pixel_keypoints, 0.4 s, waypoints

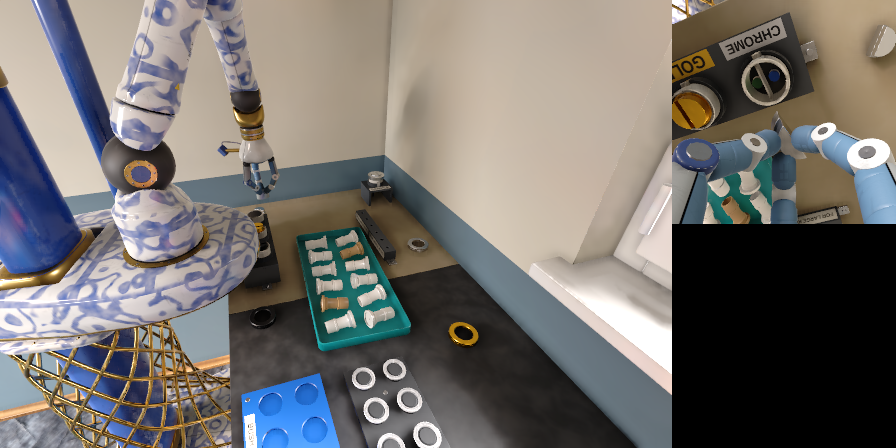R -209 -100 955, 4 85 53, 56 -46 69, 9, tips 0 -11 145, 13 7 146, -10 5 145. Base. Camera 1354, -3 -85 -53

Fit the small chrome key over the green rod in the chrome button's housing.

R410405488414466492420462485t500509495i483490490m513498494 B499499500
